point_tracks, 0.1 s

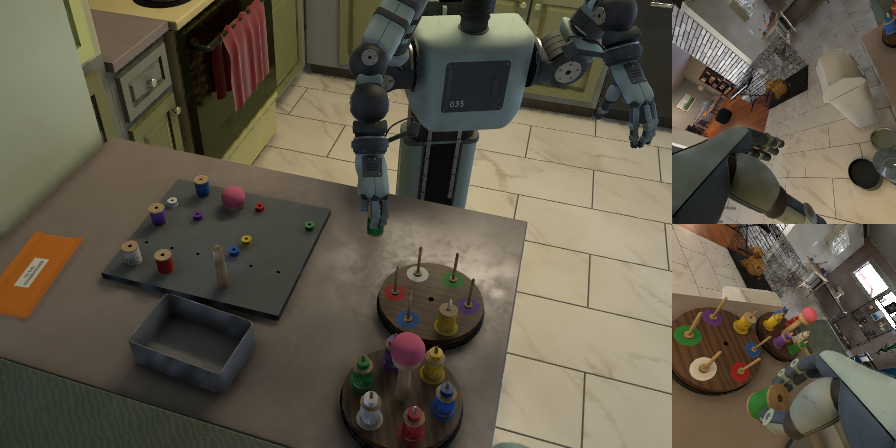R 74 -15 1165, 0 75 66, 3 66 -75, 25, tips 13 20 104, 20 56 105, 5 58 105, -8 36 47. L 511 -174 1161, -1 75 66, -38 -61 70, 81, tips 13 10 103, 18 -89 104, 3 -89 105, -11 -90 102. Base. Camera 910, 0 -75 -66
0: (378.7, 160.9, 1.086)
1: (374.8, 207.0, 1.182)
2: (376.8, 222.8, 1.148)
3: (0.013, 0.020, 0.104)
4: (0.020, 0.056, 0.105)
5: (0.005, 0.058, 0.105)
6: (-0.008, 0.036, 0.047)
10: (637.6, 66.7, 1.082)
11: (598.2, 113.6, 1.196)
12: (636.3, 141.6, 1.126)
13: (0.013, 0.010, 0.103)
14: (0.018, -0.089, 0.104)
15: (0.003, -0.089, 0.105)
16: (-0.011, -0.090, 0.102)
base: (0.000, 0.000, 0.000)

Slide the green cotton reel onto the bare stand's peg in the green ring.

0: (409.4, 161.1, 1.070)
1: (402.7, 210.3, 1.160)
2: (406.0, 221.1, 1.138)
3: (0.013, 0.031, 0.102)
4: (0.020, 0.052, 0.104)
5: (0.005, 0.051, 0.103)
6: (-0.008, 0.035, 0.048)
10: (637.5, 66.7, 1.082)
11: (598.1, 113.6, 1.196)
12: (636.2, 141.6, 1.126)
